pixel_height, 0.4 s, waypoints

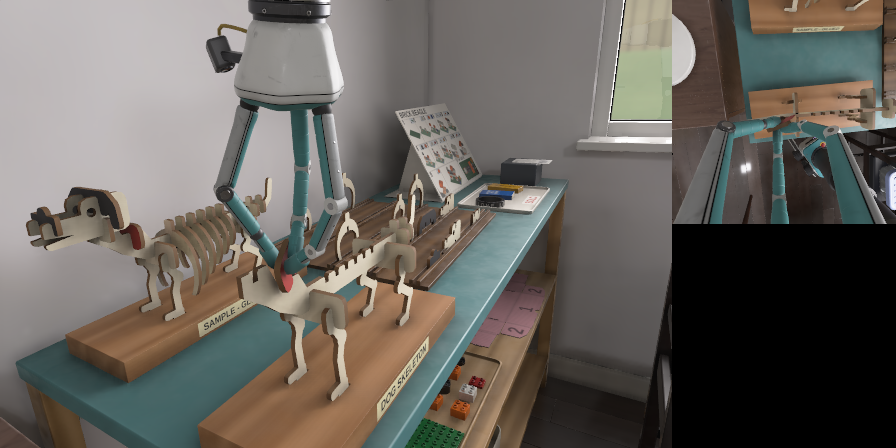R -51 149 398, -9 98 18, 92 1 39, 7, tips 0 -12 200, -3 2 196, -13 -5 198. Base. Camera 342, -1 29 96, 100 5 0

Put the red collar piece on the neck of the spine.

R288243204500500500498t500516495i501491499m506492496 B500500500
